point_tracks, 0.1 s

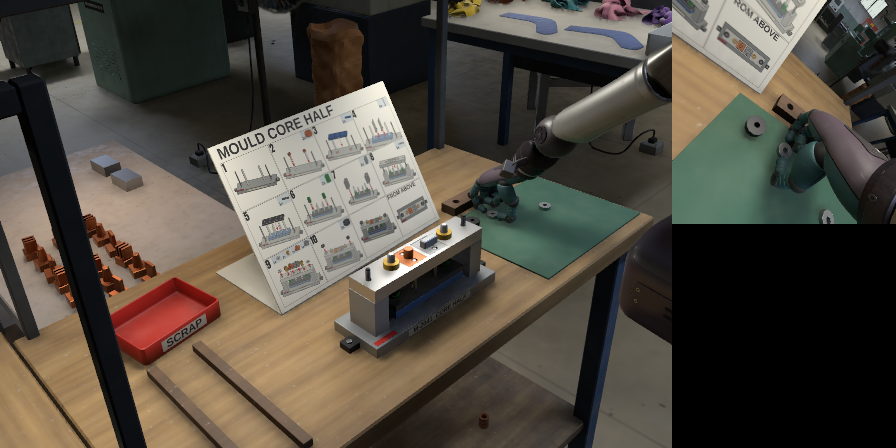R 319 -12 1391, 5 86 50, -66 -35 66, 15, tips 17 26 106, 17 69 107, 6 44 74, -10 40 66, -22 39 60. Base. Camera 702, -6 -86 -50
0: (495.2, 163.7, 1.330)
1: (498.5, 220.0, 1.379)
2: (484.5, 214.2, 1.403)
3: (0.017, 0.026, 0.106)
4: (0.017, 0.069, 0.107)
5: (0.006, 0.044, 0.074)
6: (-0.010, 0.040, 0.066)
7: (-0.022, 0.039, 0.060)
base: (0.000, 0.000, 0.000)

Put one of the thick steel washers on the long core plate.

0: (495.2, 163.7, 1.330)
1: (497.9, 219.8, 1.380)
2: (485.1, 214.4, 1.402)
3: (0.017, 0.027, 0.106)
4: (0.017, 0.065, 0.107)
7: (-0.021, 0.039, 0.060)
